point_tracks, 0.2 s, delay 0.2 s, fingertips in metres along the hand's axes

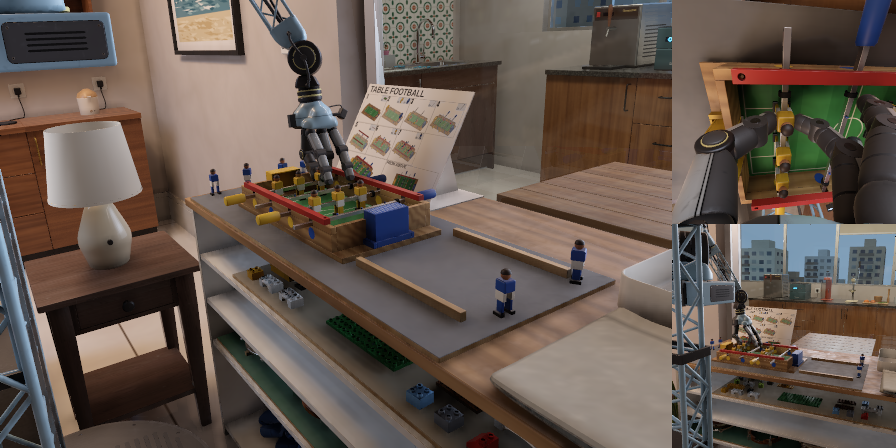R -43 -129 1417, 11 97 22, 51 14 -85, 15, tips 0 -19 175, 30 95 176, 0 19 177, -30 97 176. Base. Camera 420, -6 -94 -32
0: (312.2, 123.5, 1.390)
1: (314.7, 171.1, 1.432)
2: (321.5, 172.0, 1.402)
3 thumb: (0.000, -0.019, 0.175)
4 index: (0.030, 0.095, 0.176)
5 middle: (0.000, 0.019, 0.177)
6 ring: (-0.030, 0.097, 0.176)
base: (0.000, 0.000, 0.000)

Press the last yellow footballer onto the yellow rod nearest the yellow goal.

0: (312.2, 120.1, 1.388)
1: (314.2, 167.9, 1.431)
2: (321.9, 168.8, 1.398)
3 thumb: (0.000, -0.022, 0.175)
4 index: (0.030, 0.096, 0.176)
5 middle: (0.000, 0.022, 0.177)
